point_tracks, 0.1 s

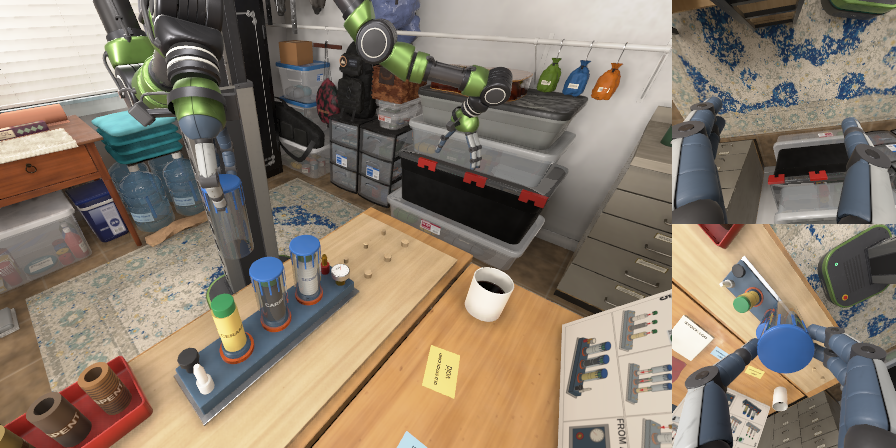R -170 -52 459, 1 81 59, -19 -58 79, 48, tips 0 -32 145, 12 33 147, -12 33 146. L 392 -221 1002, 0 81 59, -55 -49 68, 126, tips 0 75 145, 12 -74 147, -12 -74 147. Base. Camera 1383, -1 -81 -59
0: (199.3, 105.0, 0.388)
1: (218.7, 199.8, 0.432)
2: (223.3, 177.4, 0.486)
3: (0.000, -0.032, 0.145)
4: (0.012, 0.033, 0.147)
5: (-0.012, 0.033, 0.146)
10: (464.0, 118.1, 0.931)
11: (437.7, 148.0, 1.051)
12: (474.3, 163.2, 0.952)
13: (0.000, 0.075, 0.145)
14: (0.012, -0.074, 0.147)
15: (-0.012, -0.074, 0.147)
base: (0.000, 0.000, 0.000)

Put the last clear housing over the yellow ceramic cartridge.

0: (176.9, 117.3, 0.339)
1: (204.5, 219.0, 0.390)
2: (205.4, 198.1, 0.430)
3: (0.000, -0.017, 0.141)
4: (0.012, 0.019, 0.144)
5: (-0.012, 0.019, 0.144)
